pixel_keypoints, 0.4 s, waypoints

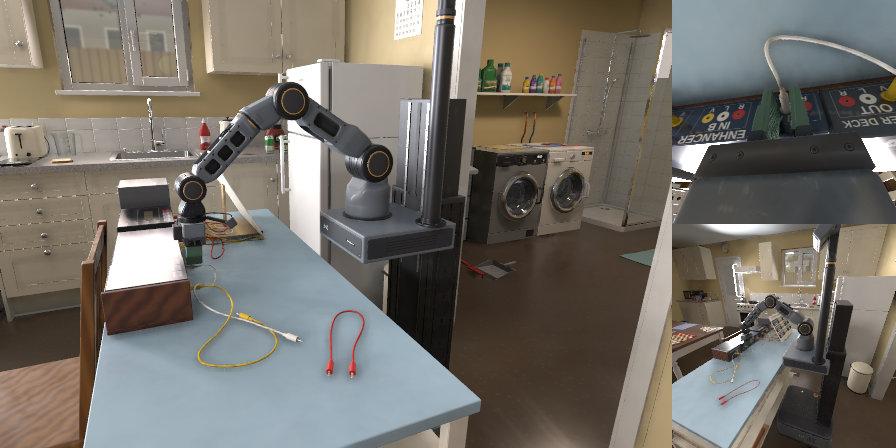R -376 90 1120, -4 96 27, 41 26 -87, 17. Base. Camera 472, 1 -96 -28

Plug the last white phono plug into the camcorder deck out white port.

R375485446372550446382557449
